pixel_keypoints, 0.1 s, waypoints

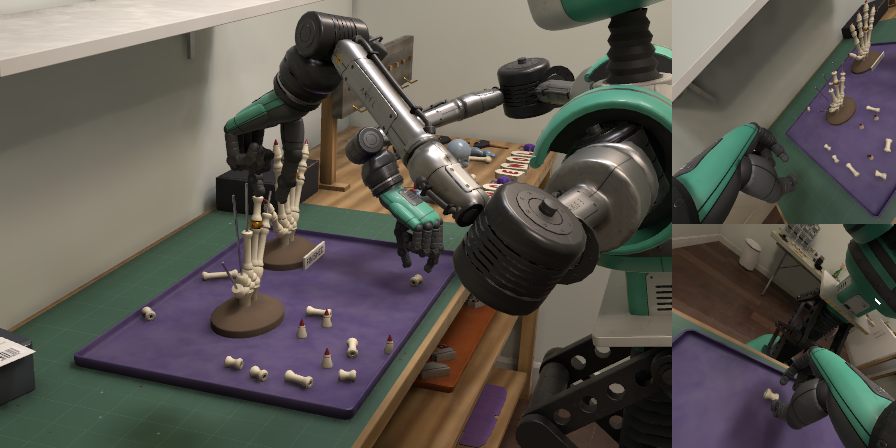R 141 67 1739, -2 95 31, 87 17 -47, 13, tips 15 27 124, 15 66 125, 6 44 74, -10 40 66, -21 39 60. L -80 -43 1226, -2 95 31, 77 22 -59, 10, tips 15 -29 125, 15 -65 126, 6 -43 74, -10 -41 66, -22 -39 60. Base. Camera 644, 3 -95 -31

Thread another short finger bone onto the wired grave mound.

R583466502571561503590568501t500500500i500501500m500500500r500500500l500500500 L434300500441449501425443499t500500500i500500500m500500499r500501500l501500500 B501499499
